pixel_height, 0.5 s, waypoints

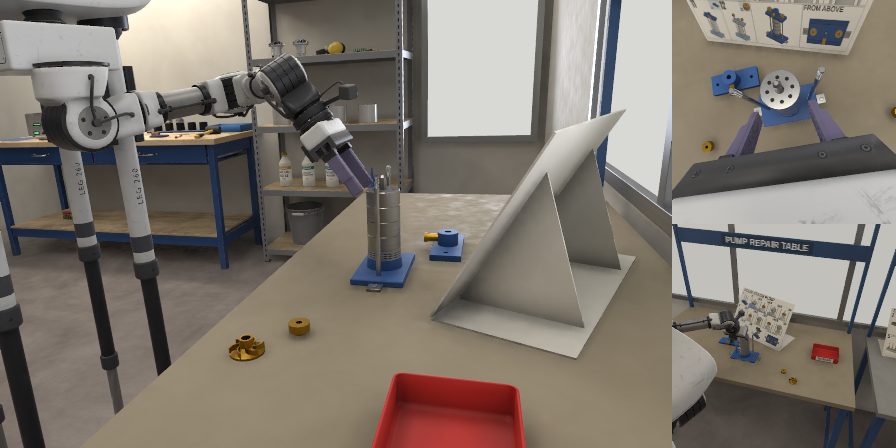R 35 162 850, 55 82 -17, -28 -1 -96, 66. Base. Camera 322, -1 26 96, 100 5 0

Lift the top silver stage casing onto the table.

R378193143 B500500500
